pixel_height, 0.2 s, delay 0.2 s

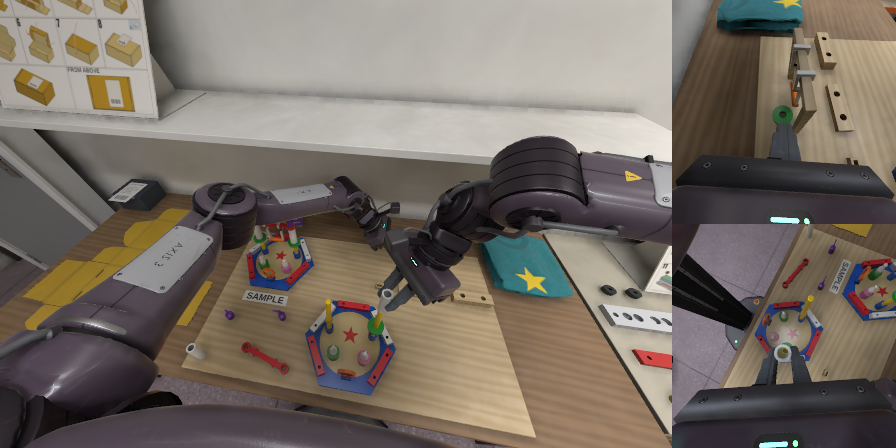R 96 395 184, -40 90 -16, -36 0 93, 18. L 192 572 427, 66 73 -19, -27 -1 -96, 0. Base. Camera 627, 0 73 69, 100 0 0

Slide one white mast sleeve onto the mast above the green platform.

R388297233500500500482 L402249049500499499501
